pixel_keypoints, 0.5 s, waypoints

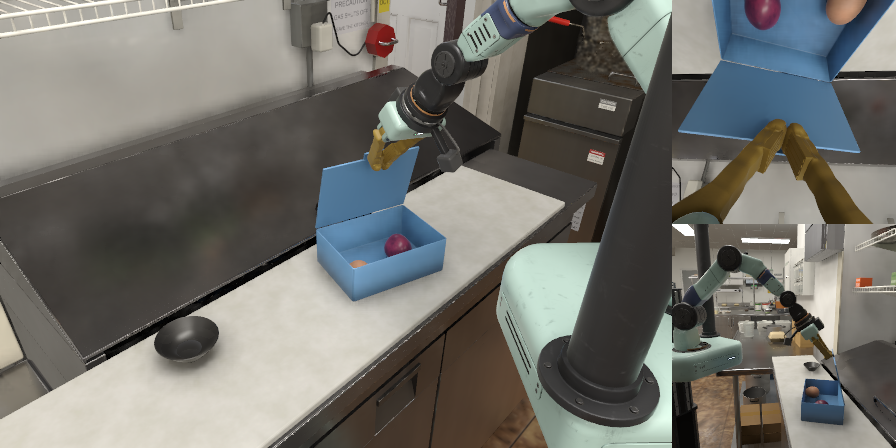R 69 -102 843, -37 44 82, -86 17 -48, 0. Camera 1476, 0 -85 -53

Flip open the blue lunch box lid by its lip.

R548305575525373568513375566
